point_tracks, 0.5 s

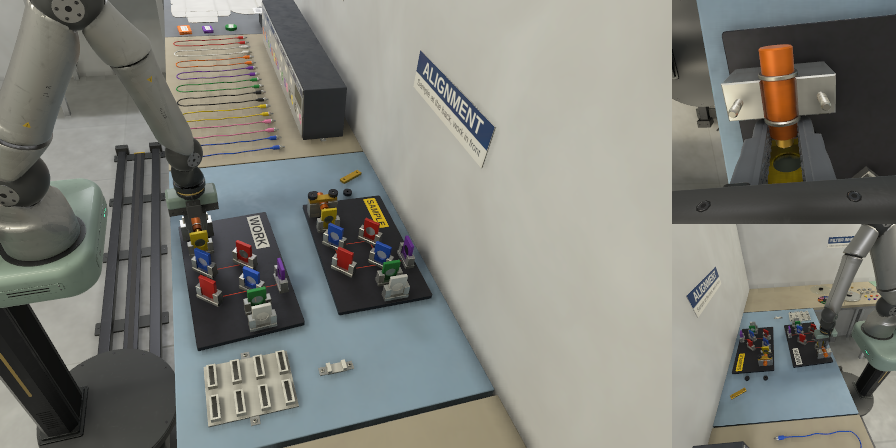R -338 15 1157, -7 74 66, 94 -17 29, 21. Base. Camera 869, 7 -74 -67
0: (189.8, 190.3, 1.077)
1: (188.0, 230.6, 1.151)
2: (205.1, 227.7, 1.163)
base: (0.000, 0.000, 0.000)

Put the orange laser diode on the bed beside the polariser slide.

0: (190.1, 191.8, 1.080)
1: (185.3, 232.4, 1.152)
2: (208.2, 228.5, 1.168)
